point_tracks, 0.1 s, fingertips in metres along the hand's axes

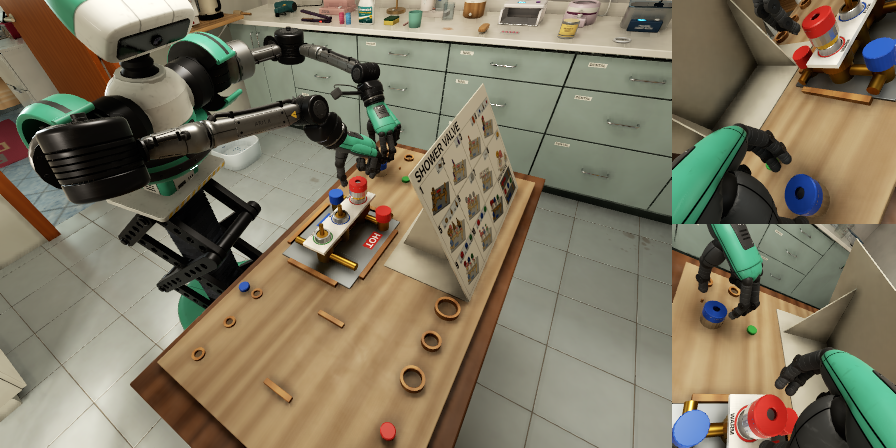R 52 -112 759, 9 72 69, 90 -35 26, 54, tips 15 12 125, 25 80 125, 9 81 126, -10 41 59, -22 41 53. L 128 -208 952, 8 72 69, -42 -60 68, 55, tips 15 -12 125, 24 -82 125, 6 -82 126, -10 -41 66, -21 -39 59. Base. Camera 604, -8 -72 -69
0: (354.9, 128.3, 0.676)
1: (343.0, 180.4, 0.749)
2: (370.8, 170.5, 0.768)
3 thumb: (0.015, 0.012, 0.125)
4 index: (0.025, 0.080, 0.125)
5 middle: (0.009, 0.081, 0.126)
6 ring: (-0.010, 0.041, 0.059)
7 little: (-0.022, 0.041, 0.053)
10: (379.0, 113.4, 0.869)
11: (372.1, 146.6, 0.978)
12: (385.2, 158.2, 0.926)
13 thumb: (0.015, -0.012, 0.125)
14 index: (0.024, -0.082, 0.125)
15 middle: (0.006, -0.082, 0.126)
16 ring: (-0.010, -0.041, 0.066)
17 little: (-0.021, -0.039, 0.059)
base: (0.000, 0.000, 0.000)

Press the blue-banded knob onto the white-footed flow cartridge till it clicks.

0: (351.2, 124.4, 0.629)
1: (337.8, 180.7, 0.702)
2: (369.4, 169.4, 0.723)
3 thumb: (0.015, 0.010, 0.125)
4 index: (0.024, 0.083, 0.125)
5 middle: (0.007, 0.084, 0.126)
6 ring: (-0.010, 0.041, 0.062)
7 little: (-0.021, 0.038, 0.057)
10: (379.0, 113.2, 0.868)
11: (372.2, 146.4, 0.977)
12: (385.3, 158.1, 0.926)
13 thumb: (0.015, -0.011, 0.125)
14 index: (0.023, -0.082, 0.125)
